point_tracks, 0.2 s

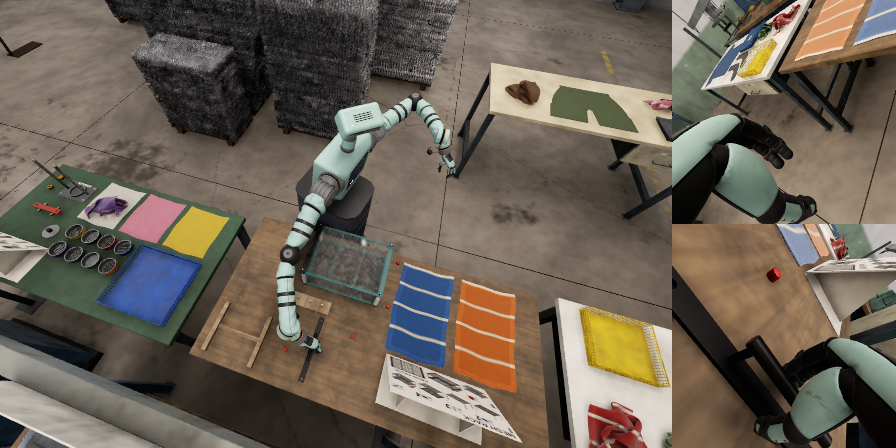R -106 543 1195, -8 67 73, 95 27 -14, 33, tips 12 17 105, 18 62 105, 3 62 105. L 575 -270 1452, -3 53 85, -69 -63 37, 40, tips 13 -13 105, 18 -66 105, 4 -65 105. Base. Camera 2125, 2 -53 -85
0: (311.3, 336.8, 1.107)
1: (305.2, 344.8, 1.199)
2: (316.5, 348.8, 1.192)
3: (0.012, 0.017, 0.105)
4: (0.018, 0.062, 0.105)
5: (0.003, 0.062, 0.105)
10: (451.7, 155.7, 1.351)
11: (438.2, 169.2, 1.463)
12: (447.6, 175.5, 1.441)
13: (0.013, -0.013, 0.105)
14: (0.018, -0.066, 0.105)
15: (0.004, -0.065, 0.105)
base: (0.000, 0.000, 0.000)

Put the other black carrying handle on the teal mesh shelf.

0: (311.3, 336.8, 1.107)
1: (306.1, 345.1, 1.198)
2: (315.6, 348.5, 1.192)
3: (0.012, 0.022, 0.105)
4: (0.018, 0.057, 0.105)
5: (0.003, 0.057, 0.105)
10: (451.7, 155.6, 1.351)
11: (438.2, 169.1, 1.464)
12: (447.6, 175.5, 1.441)
13: (0.013, -0.012, 0.105)
